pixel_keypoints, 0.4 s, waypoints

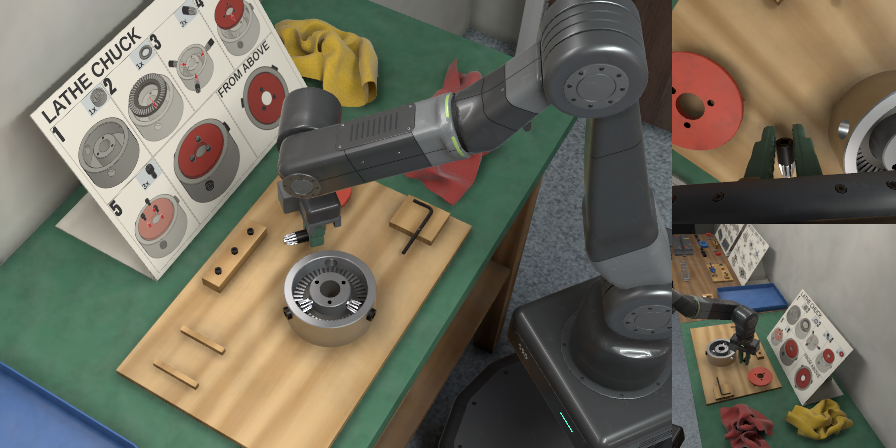R -32 11 1370, 0 60 80, 32 76 -57, 17. Camera 1147, -1 -60 -80

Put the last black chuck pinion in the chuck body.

R489419498484496493497503504
